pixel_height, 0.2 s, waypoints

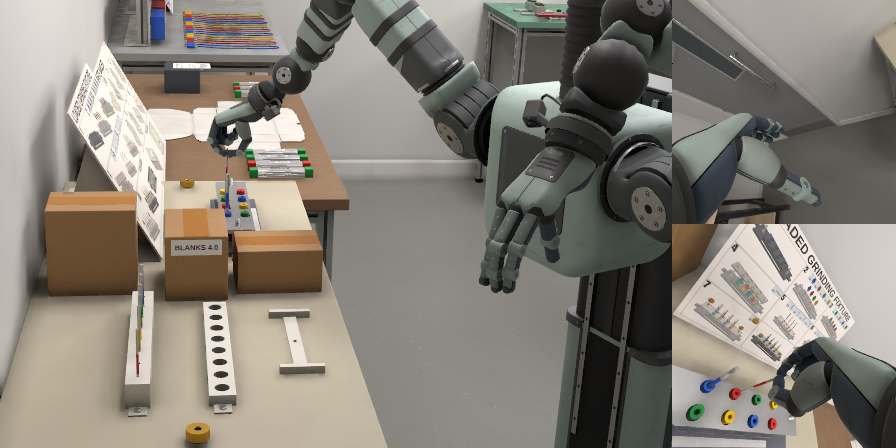R -181 571 1988, -12 99 4, -96 -13 27, 0, tips 15 31 91, 17 43 92, 5 36 59, -8 35 52. L 195 387 1010, 0 100 0, 72 0 69, 81, tips 13 10 103, 18 -89 104, 3 -89 105, -11 -90 102. Base. Camera 718, 1 33 94, 100 -4 0

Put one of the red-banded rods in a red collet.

R225158144t501502499i500498499m500500500r500500500 L522264330500500500500 B500500500
